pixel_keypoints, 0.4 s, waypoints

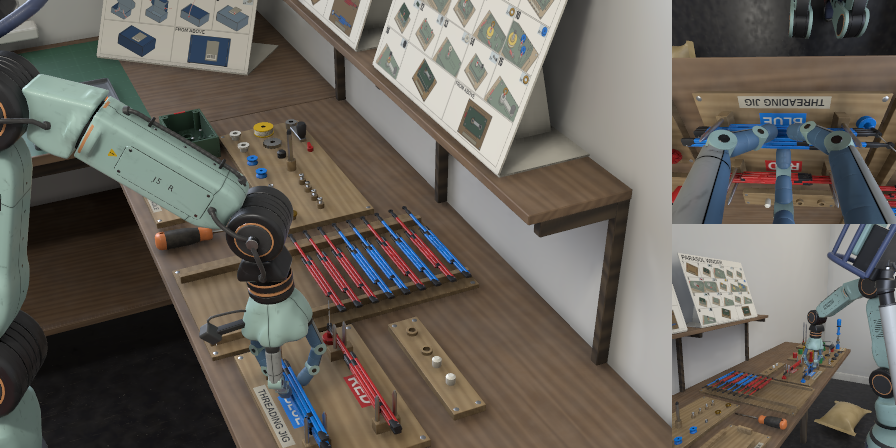R -66 213 1352, 11 85 52, 15 -53 83, 18, tips 0 -17 145, 13 5 145, -18 10 146. Base. Camera 952, -4 -85 -53

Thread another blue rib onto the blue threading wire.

R440638505450751509454733501t500502499i496500498m507497497 B500500500
